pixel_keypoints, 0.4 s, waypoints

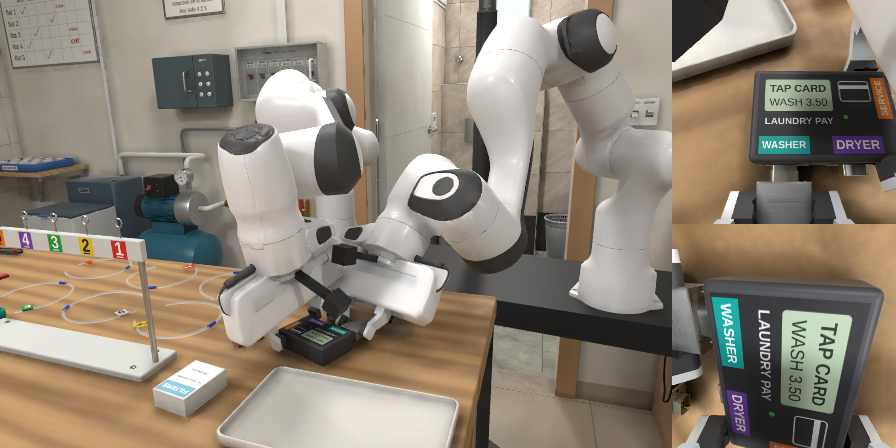R -55 145 716, 19 89 41, -65 43 -63, 62. L 29 145 718, -46 84 -29, -72 -16 67, 30. Camera 348, -4 -97 -26

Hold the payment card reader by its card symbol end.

R446541504482626503449670510 L552546491511650475521656504
